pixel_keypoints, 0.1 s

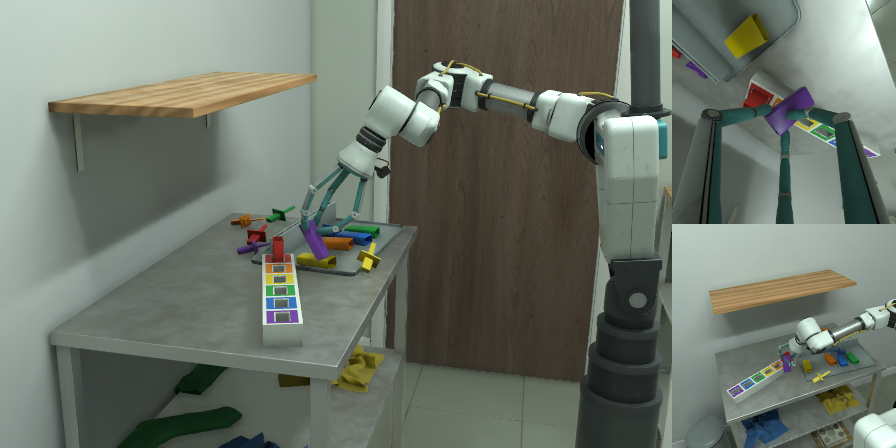R -43 9 1591, -52 83 20, 10 29 -95, 31, tips 0 -27 199, 9 5 195, -23 16 199. Base. Camera 567, 1 -96 -27

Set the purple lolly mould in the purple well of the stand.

R512446443470507438472516447t500513497i500500500m511481495 B500500500
